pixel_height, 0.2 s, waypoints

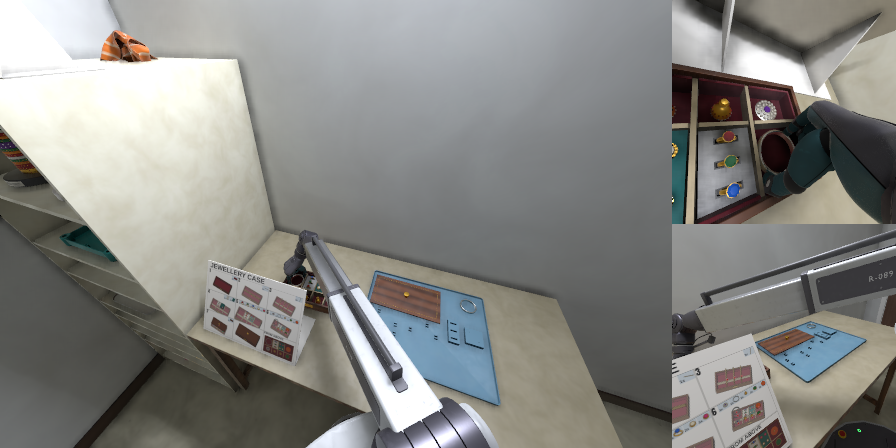R -189 900 687, 9 99 6, -85 11 -51, 37, tips 15 7 122, 15 85 123, 7 32 70, -8 29 64, -17 31 57. Base. Camera 934, 0 63 78, 100 0 0

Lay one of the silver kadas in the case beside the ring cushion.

R296279031500500500485t501515499i501487500m500500500r499501499l500500501 B500500500
